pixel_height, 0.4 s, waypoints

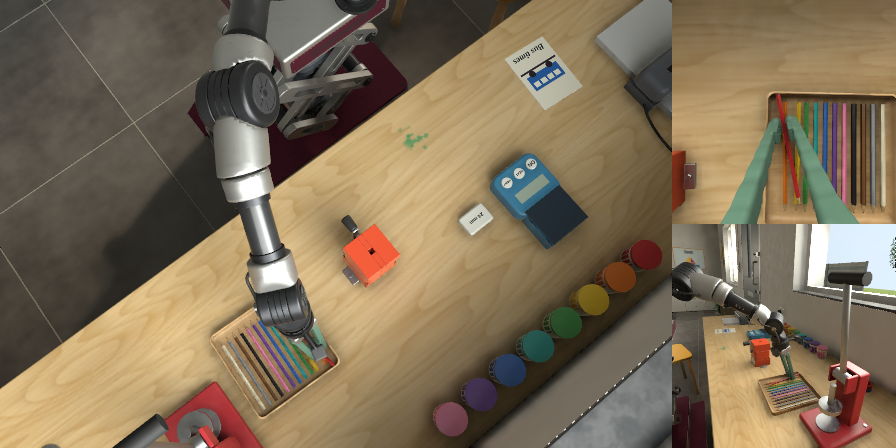R -44 1272 56, 19 95 -25, -67 -6 -74, 6. Camera 1294, 0 97 24, 100 0 0

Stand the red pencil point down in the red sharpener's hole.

R324324158481484456494
